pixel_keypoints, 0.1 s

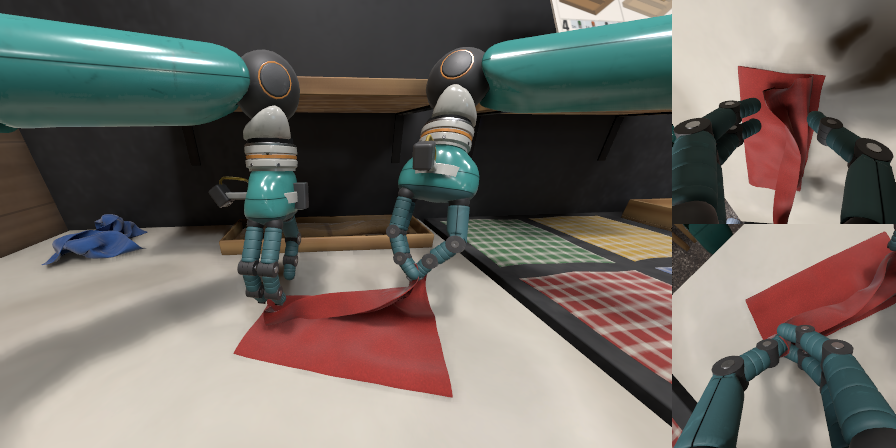R 101 54 280, -21 98 0, -83 -18 52, 0, tips 0 -2 145, 12 2 147, -12 4 147. L -76 78 307, 0 97 24, 17 -24 96, 45, tips 0 32 145, 12 -30 146, -12 -31 146. Base. Head -5 22. Camera 249, 0 -93 -38

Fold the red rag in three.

R600423500588566500571560500t500524484i500480489m500479488 L433450415458564460440604475t500500500i500499500m500500500 B500500500
